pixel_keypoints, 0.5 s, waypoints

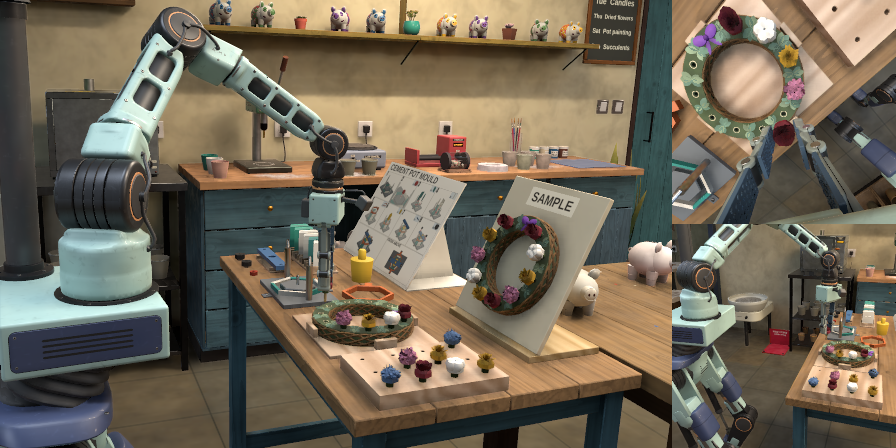R -22 112 1445, -3 98 21, -14 21 -97, 29. Base. Camera 551, 3 -98 -21

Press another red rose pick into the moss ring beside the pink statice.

R490523506490602504488611509 B500500500
